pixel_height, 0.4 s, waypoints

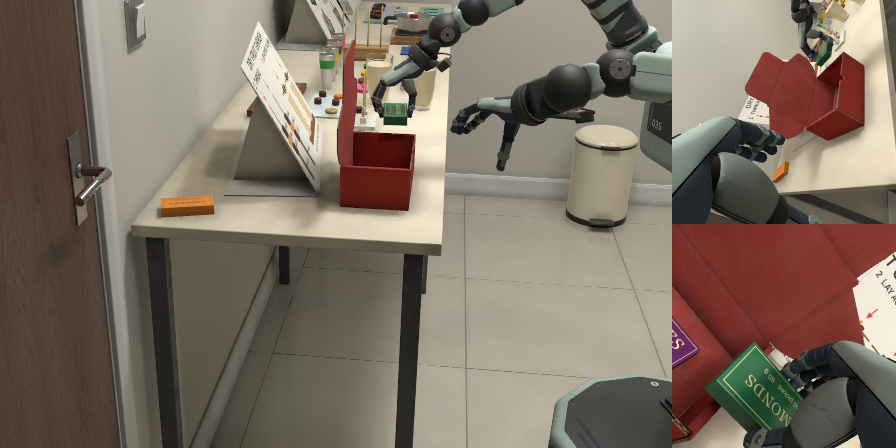R 132 578 1876, -1 100 -1, -100 -1 5, 45, tips 12 9 104, 18 66 105, 3 66 105, -11 67 102. L 245 489 1405, -32 93 20, 50 34 -79, 81, tips 13 10 103, 18 -89 104, 3 -89 105, -11 -90 102. Base. Camera 702, 0 41 91, 100 -1 0

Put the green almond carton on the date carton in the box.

R380134120500510500485t500521496i500489499m500493499r500497500 L482145214
